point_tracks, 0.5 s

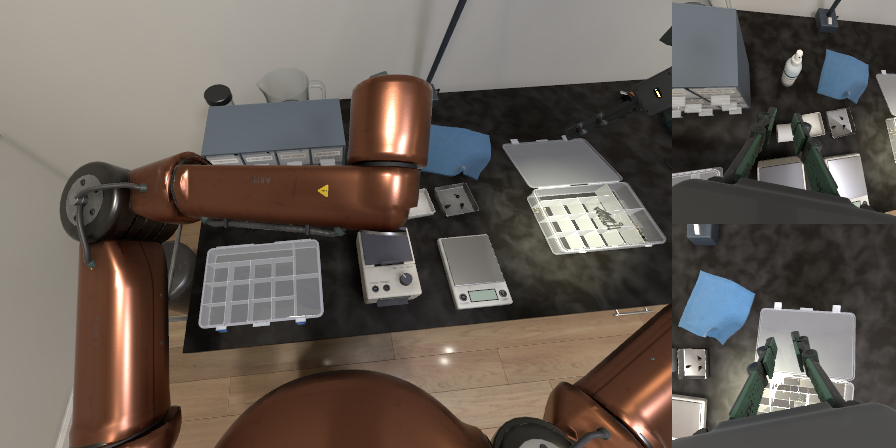R 562 -217 597, -14 13 98, 91 -36 18, 28. L 90 -116 515, 15 -8 99, 97 19 -13, 29. Camera 1323, 0 -44 -90
0: (651.6, 95.7, 0.480)
1: (573.9, 130.9, 0.593)
2: (589.7, 124.5, 0.602)
10: (383.0, 152.6, 0.396)
11: (393.5, 165.9, 0.512)
12: (368.5, 161.9, 0.518)

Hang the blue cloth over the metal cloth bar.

0: (654.6, 95.4, 0.478)
1: (576.3, 130.8, 0.591)
2: (592.4, 124.3, 0.600)
10: (450.4, 128.3, 0.454)
11: (446.0, 142.8, 0.569)
12: (423.5, 138.7, 0.574)
